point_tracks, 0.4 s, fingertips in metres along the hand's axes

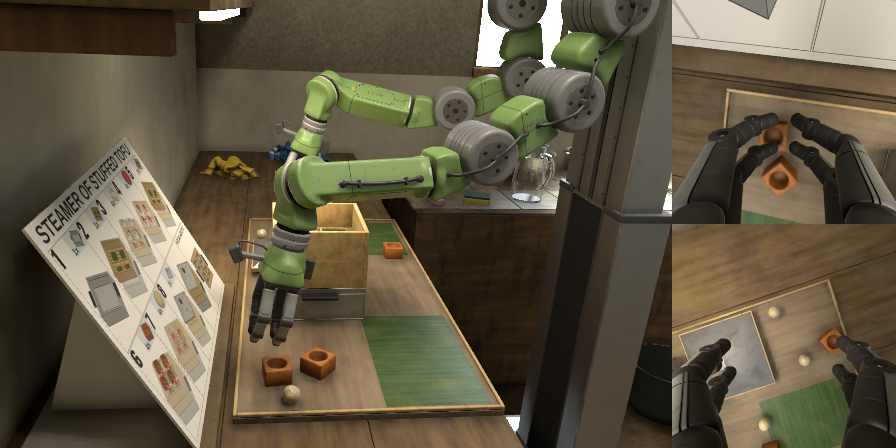R -107 -102 1533, -33 87 37, 19 -32 93, 118, tips 18 -67 146, 18 67 147, -18 67 147, -18 -67 146. L -115 177 979, -26 95 18, -23 -25 94, 13, tips 18 14 147, 18 -14 146, -18 -14 146, -18 14 146. Base. Camera 1369, 4 -94 -34
0: (307.7, 139.8, 1.489)
1: (285.7, 190.3, 1.469)
2: (299.5, 176.2, 1.597)
3 thumb: (0.018, -0.067, 0.146)
4 index: (0.018, 0.067, 0.147)
5 middle: (-0.018, 0.067, 0.147)
6 ring: (-0.018, -0.067, 0.146)
10: (282.8, 262.5, 0.957)
11: (263.4, 327.2, 0.995)
12: (265.8, 335.5, 0.964)
13 thumb: (0.018, 0.014, 0.147)
14 index: (0.018, -0.014, 0.146)
15 middle: (-0.018, -0.014, 0.146)
16 ring: (-0.018, 0.014, 0.146)
base: (0.000, 0.000, 0.000)

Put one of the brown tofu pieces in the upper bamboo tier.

0: (307.7, 139.8, 1.489)
1: (285.6, 190.3, 1.469)
2: (299.5, 176.2, 1.597)
5 middle: (-0.018, 0.067, 0.146)
10: (282.5, 280.7, 0.968)
11: (263.9, 344.3, 1.005)
12: (266.5, 353.1, 0.974)
13 thumb: (0.019, 0.015, 0.147)
15 middle: (-0.018, -0.015, 0.147)
16 ring: (-0.018, 0.014, 0.147)
